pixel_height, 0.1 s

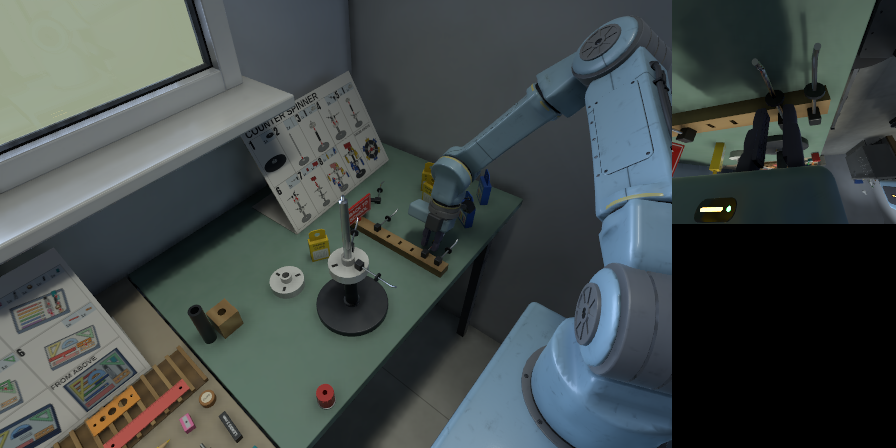R 177 695 642, -19 96 -20, 73 0 -68, 17. Base. Camera 738, -6 69 72, 100 8 0

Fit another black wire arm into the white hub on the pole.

R430247033500500500500
